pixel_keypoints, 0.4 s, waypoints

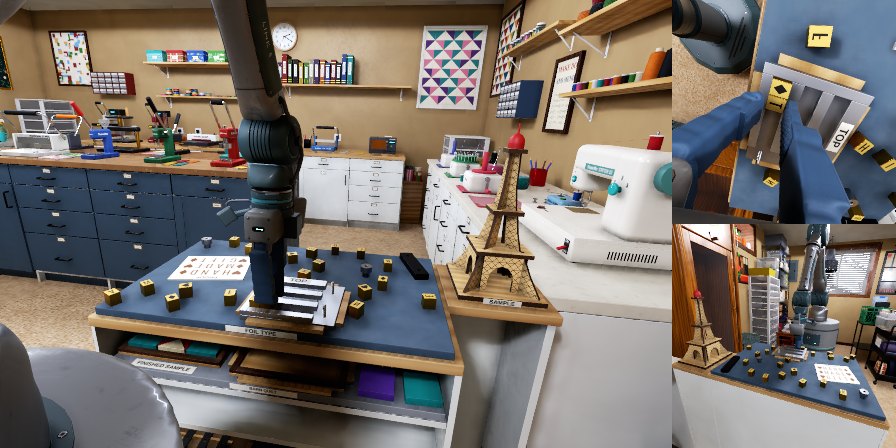R -106 113 584, -3 96 26, 16 -25 95, 25. Base. Camera 340, 3 -95 -30

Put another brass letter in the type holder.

R433474487432587482436569492 B500500500
